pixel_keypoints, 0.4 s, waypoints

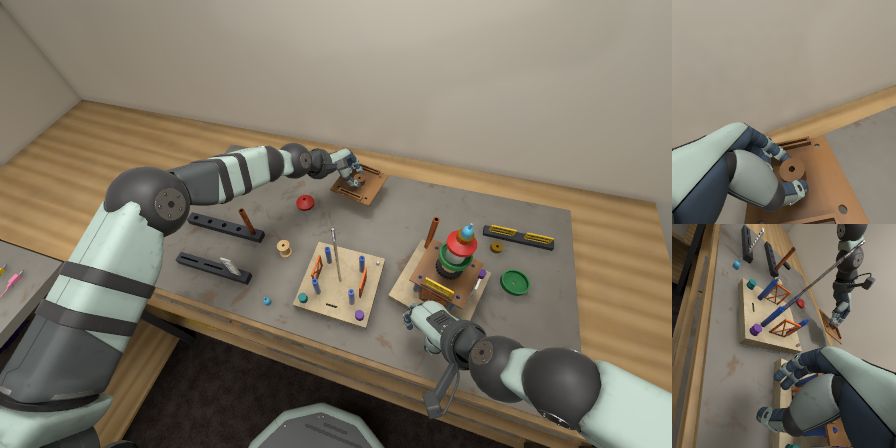R 150 197 557, 7 55 83, -44 -73 52, 32, tips 13 17 105, 20 62 105, 5 62 105, -8 34 55. L 56 -113 771, 61 54 57, -23 82 -52, 13, tips 12 -21 104, 12 -56 105, 5 -38 53, -8 -35 48. Base. Camera 675, -7 -55 -83

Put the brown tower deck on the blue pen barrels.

R596632499593686497574642502t500500500i500499500m500500500r500500500 L483330305510416305517407294t501488497i502510497m500500500r500500500 B500500500
